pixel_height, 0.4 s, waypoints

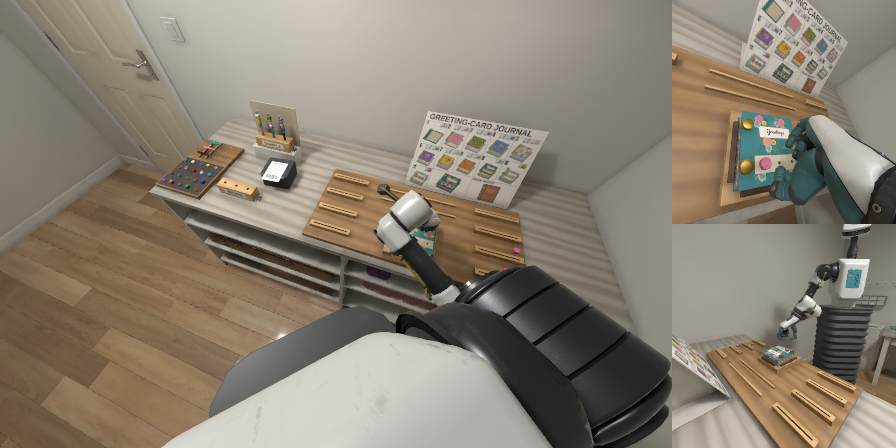R 241 593 392, -1 100 0, 77 1 64, 18, tips 17 24 107, 17 70 108, 6 43 74, -10 41 66, -22 39 59. Base. Head -25 55. Camera 733, 0 82 57, 100 0 0

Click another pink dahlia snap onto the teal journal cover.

R411228140500500500500t500500500i500500500m500500500r500500500l500500500 B485482438
